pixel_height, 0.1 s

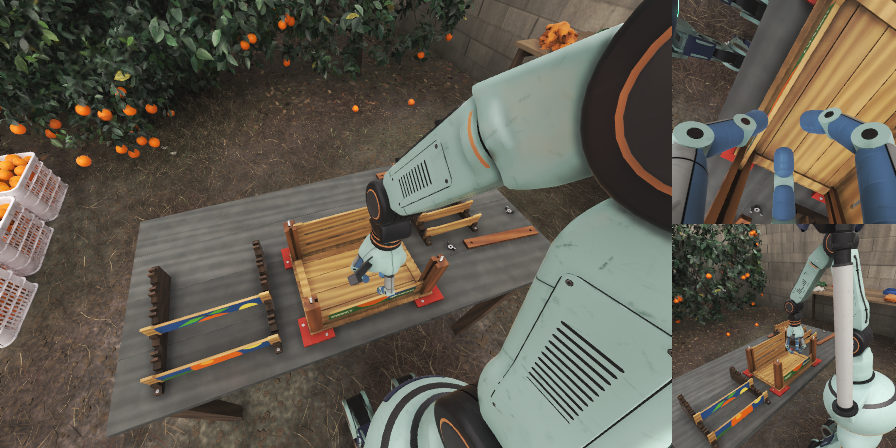R 94 559 274, 0 100 -7, -31 7 95, 31, tips 0 -24 147, 20 12 146, -21 12 146. Base. Head -18 52. Camera 721, 0 79 62, 100 0 0

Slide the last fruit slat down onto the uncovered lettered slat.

R363272207499500500501t500500500i500500500m500500500 B500500500 E500500
